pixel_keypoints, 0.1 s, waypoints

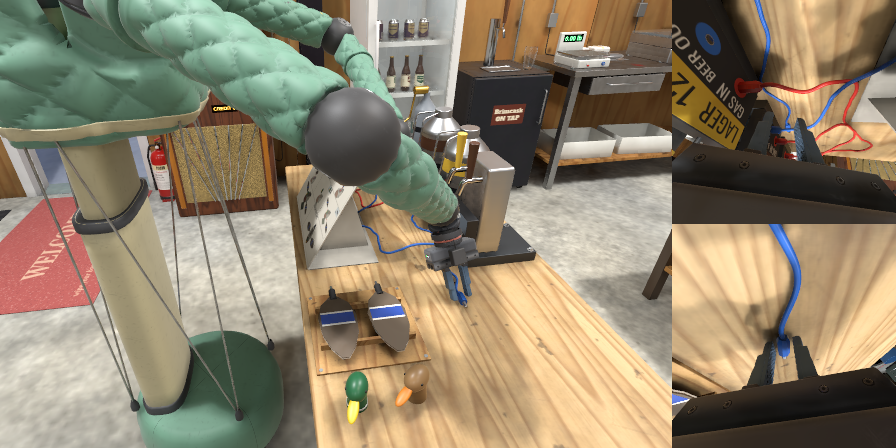R 292 162 974, 26 96 11, 95 -27 14, 25. L 199 -138 1299, 20 50 85, -96 -7 27, 30. Base. Camera 664, -2 -86 -51

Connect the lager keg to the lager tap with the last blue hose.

R611528501619603502626600498 L559397500554432500570433500 B501500500
